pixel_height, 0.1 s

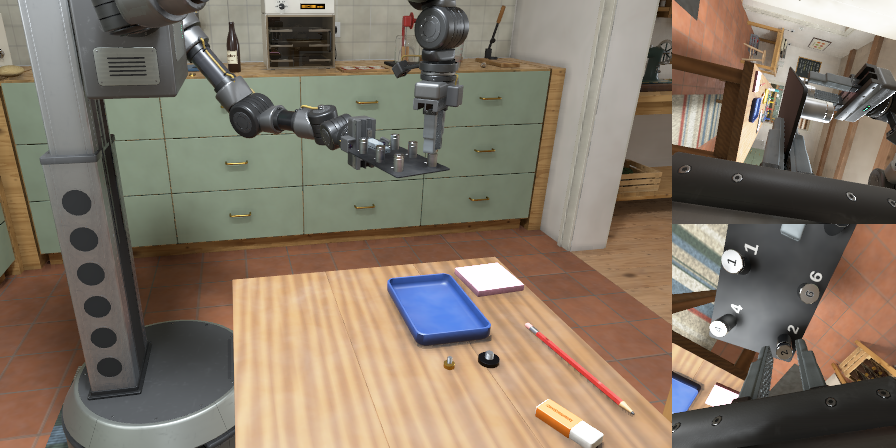R 185 247 988, 0 100 1, 50 -1 87, 28. L 100 289 1081, 44 1 -90, 0 -100 -1, 3. Camera 396, 0 38 92, 100 0 0

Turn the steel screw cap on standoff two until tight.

R431143150500466500500 L382151109499500499497
